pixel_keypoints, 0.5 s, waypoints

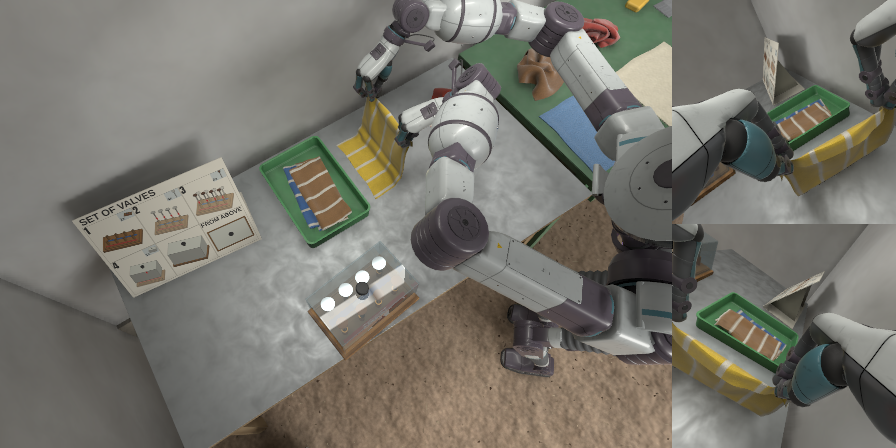R 105 -392 1341, -4 48 87, -84 46 -29, 0, tips 20 48 154, 30 59 154, 6 61 154. L 202 -250 1269, -14 32 94, 92 -30 24, 0, tips 20 -47 154, 28 -65 156, 5 -61 154. Base. Camera 1268, -6 -42 -91

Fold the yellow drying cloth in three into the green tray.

R549267532549308531542314531t505532486i499482492m500492496 L592334538585365536577370536t505465485i501524490m501508496 B500500500
